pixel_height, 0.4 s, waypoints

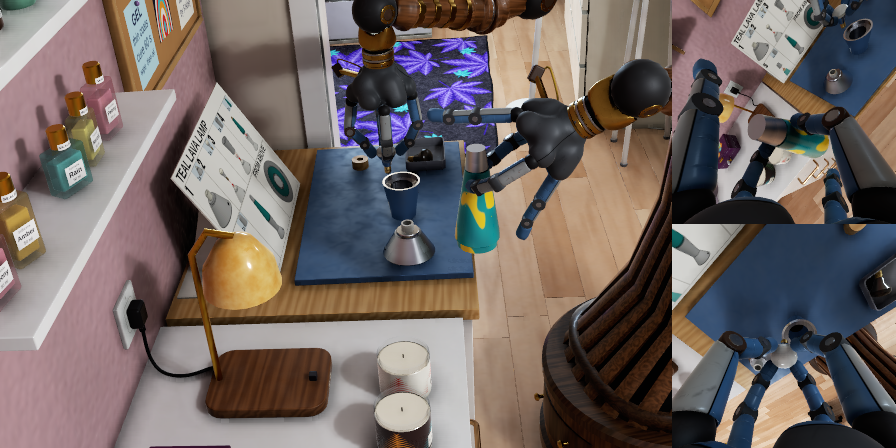R 17 811 1578, 0 100 1, 100 0 4, 34, tips 0 -26 178, 26 0 179, -1 27 178, -27 0 179. L 160 706 1253, -78 57 27, 33 0 95, 37, tips 0 26 178, 123 0 175, 0 -30 178, -123 0 175. Base. Camera 993, -5 53 85, 99 10 0

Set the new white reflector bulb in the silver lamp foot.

R399173173499477500485t500510495i486500493m500485493r514500494 L479173288500500500485t499477487i506500495m502534479r494500495 B500500500
